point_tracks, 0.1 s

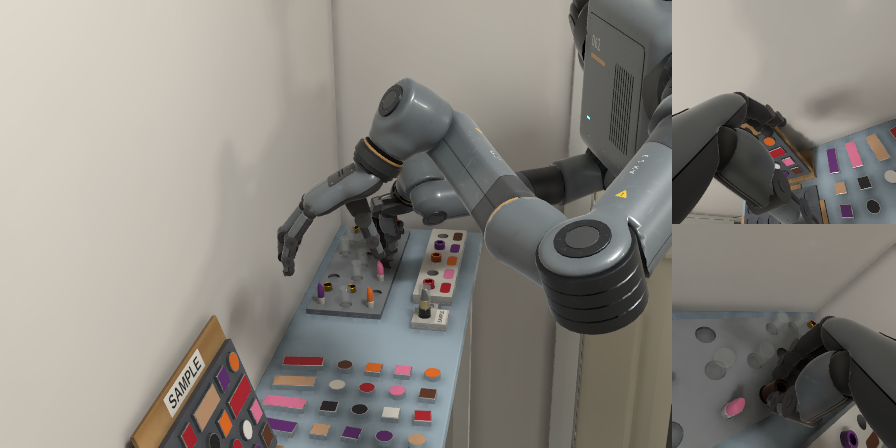R 94 53 1752, 5 91 41, -46 -35 82, 13, tips 17 32 124, 25 62 125, 6 61 125, -13 40 64. L -3 39 1222, 4 91 42, 100 -6 3, 96, tips 17 13 122, 29 -106 123, 6 -107 125, -18 -107 121. Base. Camera 821, -4 -91 -42
0: (382.4, 192.5, 1.703)
1: (388.3, 253.7, 1.739)
2: (379.7, 247.4, 1.766)
3: (0.017, 0.032, 0.124)
4: (0.025, 0.062, 0.125)
5: (0.006, 0.061, 0.125)
6: (-0.013, 0.040, 0.064)
10: (328.2, 168.3, 1.172)
11: (375.8, 249.5, 1.224)
12: (288.9, 255.1, 1.220)
13: (0.017, 0.013, 0.122)
14: (0.029, -0.106, 0.123)
15: (0.006, -0.107, 0.125)
16: (-0.018, -0.107, 0.121)
base: (0.000, 0.000, 0.000)

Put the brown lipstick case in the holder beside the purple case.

0: (399.3, 180.9, 1.724)
1: (403.1, 240.5, 1.766)
2: (397.7, 236.7, 1.782)
3: (0.017, 0.042, 0.121)
4: (0.025, 0.057, 0.123)
5: (0.006, 0.055, 0.124)
6: (-0.013, 0.040, 0.061)
10: (328.6, 168.2, 1.171)
11: (376.1, 249.4, 1.224)
12: (289.1, 255.0, 1.220)
